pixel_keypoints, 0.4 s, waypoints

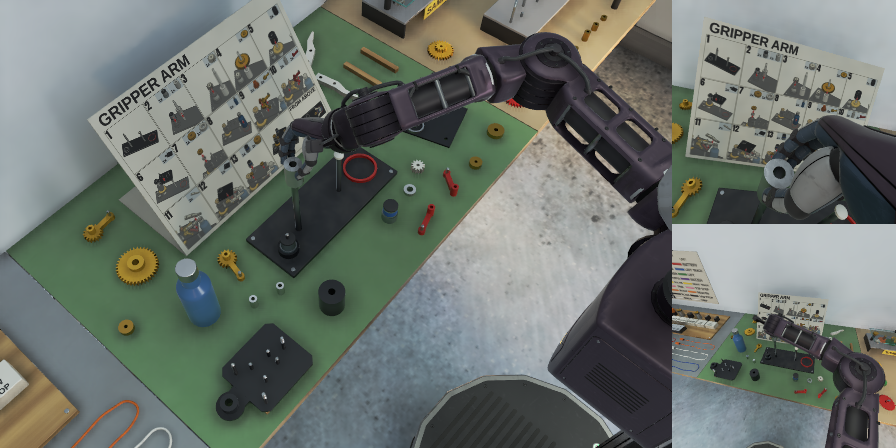R -67 -94 1026, -34 67 66, -49 -73 47, 23, tips 13 21 104, 20 56 105, 5 57 105, -9 36 47, -18 35 42. Base. Camera 1022, 0 -53 -85

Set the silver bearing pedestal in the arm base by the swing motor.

R483330507462425510453407503t502519495i498490497m500490496r500500500l501499501
